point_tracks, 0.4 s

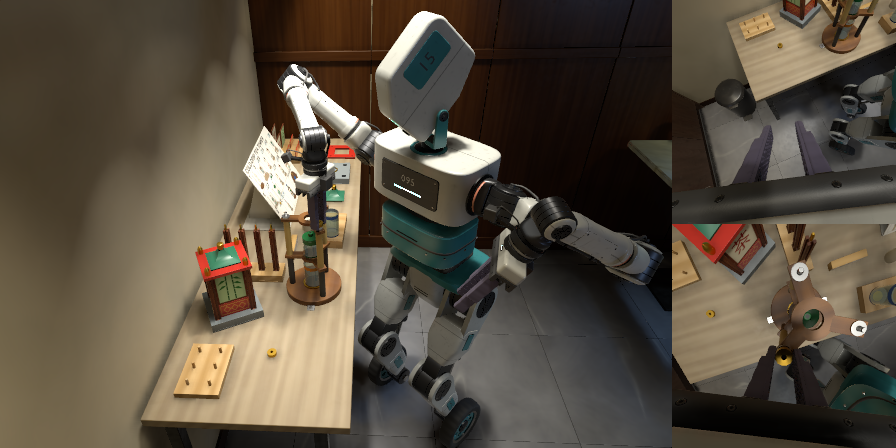R -51 -4 1361, 3 83 56, 52 -49 70, 26. L 267 156 991, -45 64 62, 32 -53 78, 36. Base. Camera 1060, -3 -83 -56
0: (315.1, 185.1, 1.294)
1: (313.0, 225.4, 1.345)
2: (321.6, 217.6, 1.377)
10: (500.3, 263.6, 0.916)
11: (463.7, 288.6, 1.012)
12: (460.6, 306.1, 0.969)
base: (0.000, 0.000, 0.000)

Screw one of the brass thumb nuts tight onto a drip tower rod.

0: (315.5, 185.7, 1.295)
1: (313.0, 227.0, 1.342)
2: (322.3, 217.1, 1.383)
10: (500.2, 263.7, 0.916)
11: (463.6, 288.7, 1.012)
12: (460.6, 306.2, 0.969)
